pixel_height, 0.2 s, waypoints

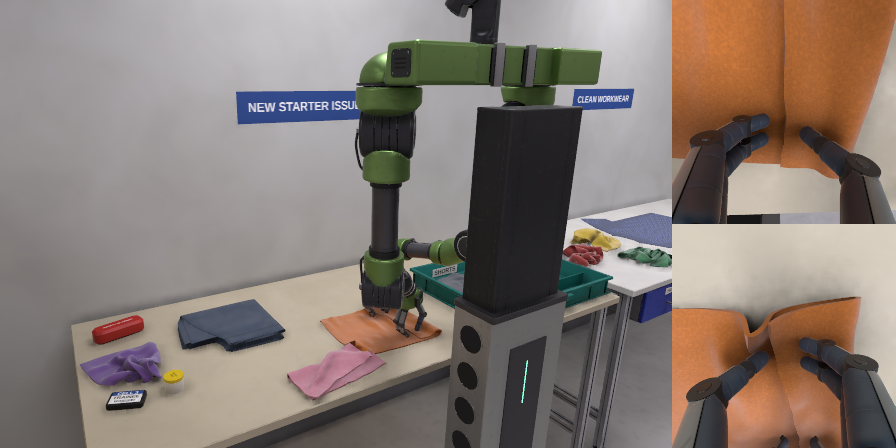R 157 793 1613, 11 99 7, 85 -13 51, 33, tips 0 -25 145, 12 25 147, -12 25 147. L 253 794 1472, 6 100 4, 86 -8 51, 33, tips 0 26 145, 12 -24 146, -12 -24 146. Base. Camera 815, 0 28 96, 100 0 0

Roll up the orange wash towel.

R380309020498500504517t500490501i500506500m500504500 L412328021499500501518t500508500i500492500m500492500 B500500500
